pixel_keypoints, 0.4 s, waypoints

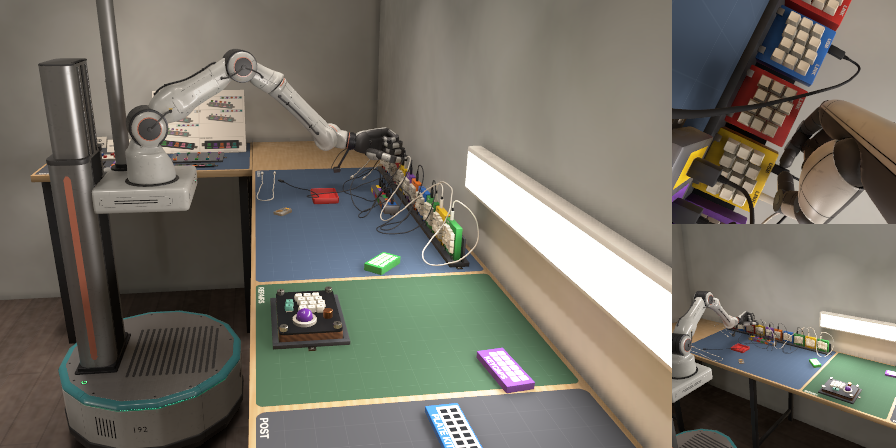R 247 -228 2161, 77 42 -48, 62 -29 73, 0, tips 19 52 157, 27 78 156, 9 65 89, -14 61 79, -31 60 72. Base. Camera 659, 1 -94 -35

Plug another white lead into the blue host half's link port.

R538386502562404500567402504t504494499i499507500m500497510r500498505l500499505 B500500500
